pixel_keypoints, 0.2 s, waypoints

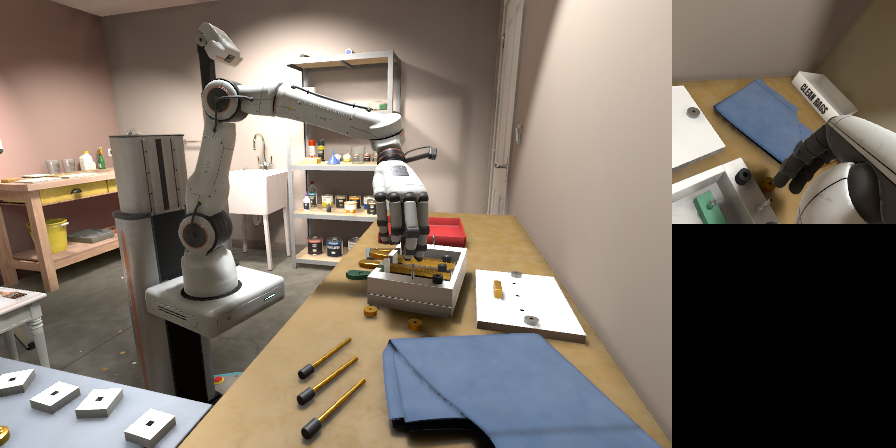R 161 50 820, 3 99 15, 8 15 -99, 46, tips 21 38 177, 30 103 181, 5 108 178, -15 58 153, -31 61 151. Base. Camera 385, -2 -97 -24

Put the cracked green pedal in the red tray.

R557451539556527527558533537t500500500i501497499m500500500r500496495l502497497 B500500500
